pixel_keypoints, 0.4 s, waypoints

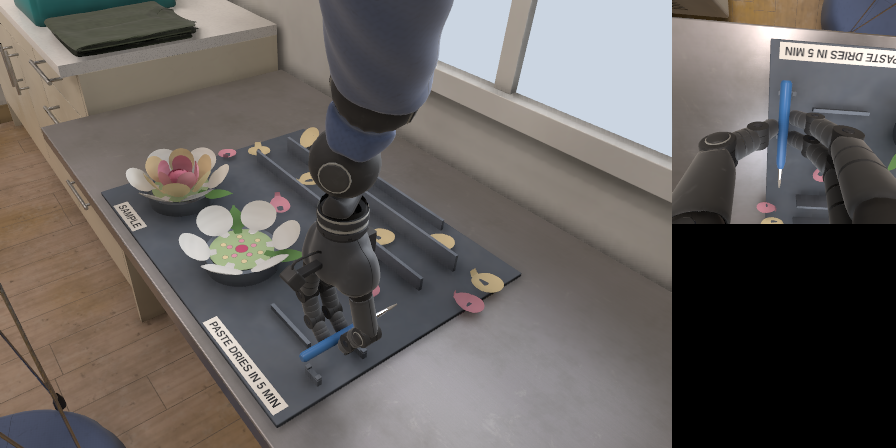R 3 145 738, -2 80 60, -61 -48 62, 9, tips 0 -17 176, 15 14 178, -15 14 178. Base. Camera 634, 3 -80 -60

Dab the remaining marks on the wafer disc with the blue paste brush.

R455438578424550550419535542t500509496i500492497m500491496 B500500500
